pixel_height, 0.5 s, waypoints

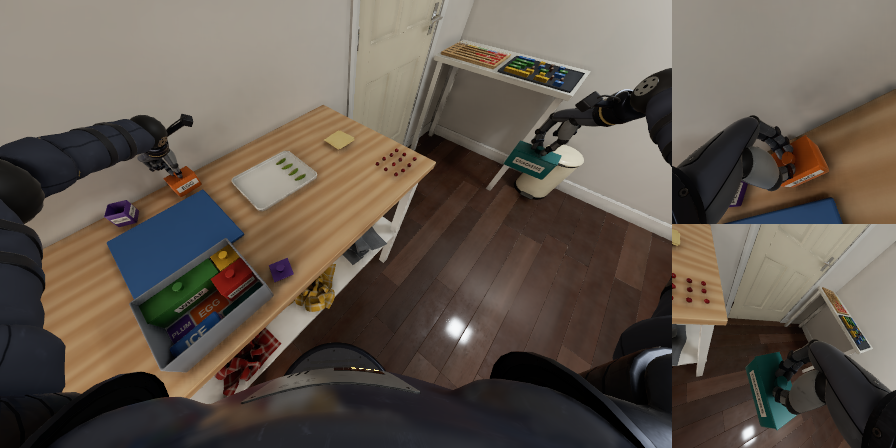R 573 390 532, 0 100 -1, -3 1 100, 14, tips 15 33 124, 23 61 125, 7 63 125, -10 43 56, -22 42 51. L -523 501 559, 0 100 1, 82 1 -58, 13, tips 15 -33 124, 24 -62 126, 6 -60 125, -10 -42 56, -22 -42 51. Base. Camera 573, 0 82 57, 100 0 0

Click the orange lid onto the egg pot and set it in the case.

R540146182500500500486t501509497i499495498m500496499r500499500l500500500 L171167092499500500487t501491498i499506498m500505498r500501501l500500500 B500500500
